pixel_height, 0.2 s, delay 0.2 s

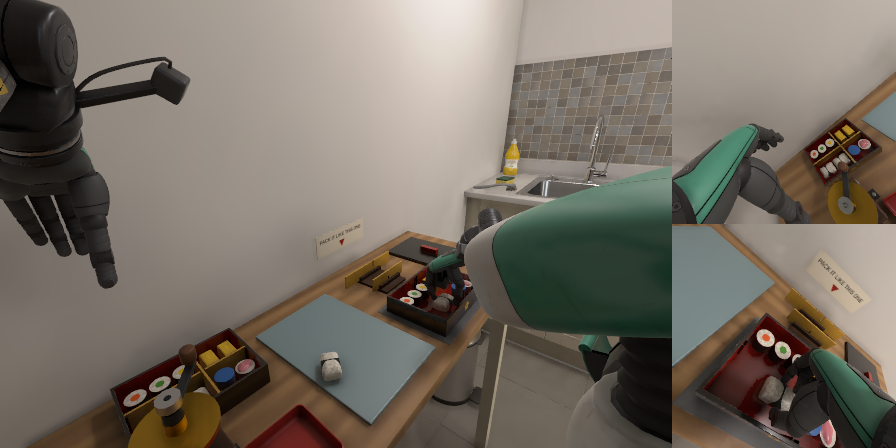R 248 453 674, 8 99 -7, -73 11 68, 23, tips 14 20 124, 15 74 125, 6 43 74, -10 40 66, -21 39 59. L -266 139 311, -1 100 1, 66 1 -75, 96, tips 15 12 123, 21 -106 124, 4 -106 125, -13 -107 122, -28 -104 102. Camera 488, -2 34 94, 100 5 0

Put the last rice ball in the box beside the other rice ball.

R445294043475500474501t500500500i500499500m500500500r500500499l501500499 L097256348
